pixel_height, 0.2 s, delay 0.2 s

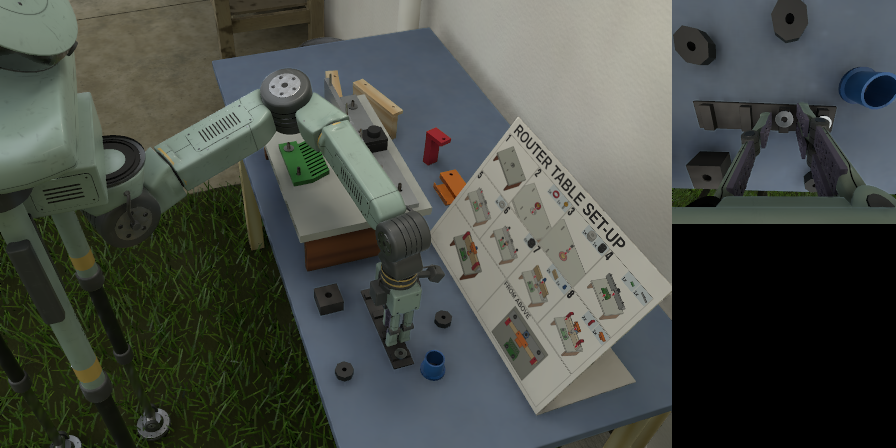R 112 999 720, 0 100 0, 33 0 -94, 32. Base. Camera 1030, 0 71 70, 100 -1 0

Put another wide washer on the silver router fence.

R392326031500500500486 B500500500
